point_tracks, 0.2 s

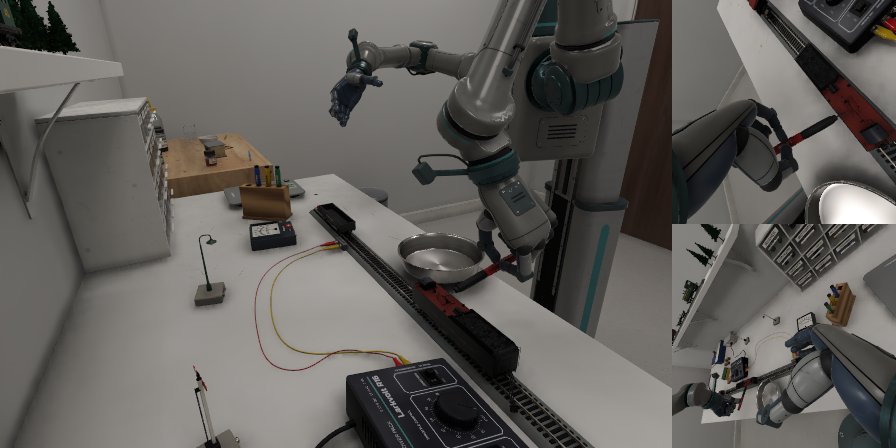R 48 -286 902, 35 52 -78, -81 58 3, 93, tips 15 -10 122, 21 103 119, 4 105 123, -13 105 119, -28 101 98. L 239 60 570, 13 67 73, -50 -59 63, 0, tips 20 -36 104, 22 -56 103, 7 -32 69, -8 -28 65, -17 -31 57. Camera 364, -5 -92 -38
0: (337.6, 84.2, 0.995)
1: (376.3, 82.4, 0.900)
2: (335.9, 111.8, 0.903)
3: (0.015, -0.010, 0.122)
4: (0.021, 0.103, 0.119)
5: (0.004, 0.105, 0.123)
6: (-0.013, 0.105, 0.119)
7: (-0.028, 0.101, 0.098)
10: (518.8, 206.2, 0.482)
11: (496.1, 260.0, 0.576)
12: (506.7, 269.2, 0.564)
13: (0.020, -0.036, 0.104)
14: (0.022, -0.056, 0.103)
15: (0.007, -0.032, 0.069)
16: (-0.008, -0.028, 0.065)
17: (-0.017, -0.031, 0.057)

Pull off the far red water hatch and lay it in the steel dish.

0: (337.5, 84.2, 0.995)
1: (376.3, 82.5, 0.900)
2: (335.8, 111.9, 0.903)
10: (515.7, 206.7, 0.481)
11: (493.4, 260.5, 0.575)
12: (504.2, 269.9, 0.563)
13: (0.019, -0.040, 0.101)
14: (0.021, -0.049, 0.099)
16: (-0.008, -0.028, 0.063)
17: (-0.016, -0.031, 0.058)
